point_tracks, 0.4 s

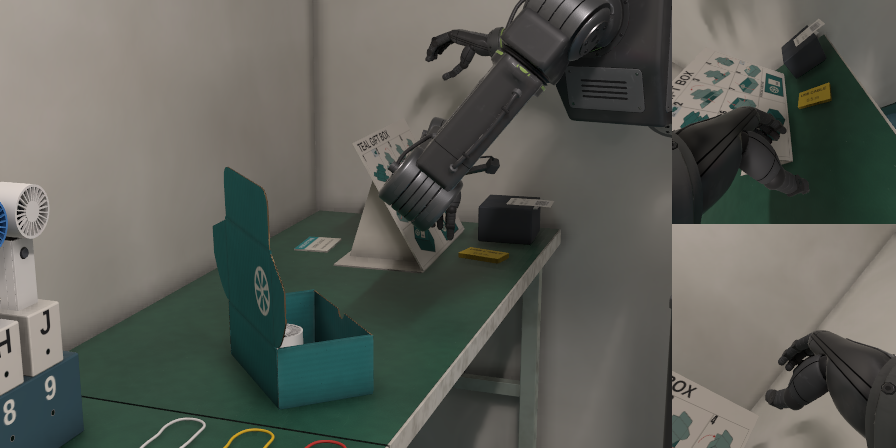R 206 -316 2154, -63 62 47, -63 -76 16, 36, tips 12 15 105, 18 63 105, 3 64 105, -10 64 102, -23 66 92. L 201 8 1939, 1 97 23, 1 23 -97, 66, tips 13 0 105, 18 -79 105, 3 -78 105, -11 -79 102, -23 -80 90. Base. Camera 1369, -1 -97 -24
0: (479.6, 22.7, 2.097)
1: (447.1, 75.4, 2.150)
2: (429.1, 54.6, 2.159)
3: (0.012, 0.015, 0.105)
4: (0.018, 0.063, 0.105)
5: (0.003, 0.064, 0.105)
6: (-0.010, 0.064, 0.102)
7: (-0.023, 0.066, 0.092)
10: (447.8, 161.7, 1.911)
11: (449.5, 233.1, 1.897)
12: (444.2, 221.8, 1.981)
13: (0.013, 0.000, 0.105)
14: (0.018, -0.079, 0.105)
15: (0.003, -0.078, 0.105)
16: (-0.011, -0.079, 0.102)
17: (-0.023, -0.080, 0.090)
base: (0.000, 0.000, 0.000)

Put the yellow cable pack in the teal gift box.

0: (479.7, 22.8, 2.097)
1: (447.2, 75.4, 2.150)
2: (429.2, 54.7, 2.159)
3: (0.013, 0.014, 0.104)
7: (-0.023, 0.067, 0.092)
10: (473.8, 164.1, 2.013)
11: (465.7, 231.6, 2.003)
12: (479.3, 221.4, 2.079)
13: (0.013, 0.000, 0.104)
16: (-0.010, -0.079, 0.102)
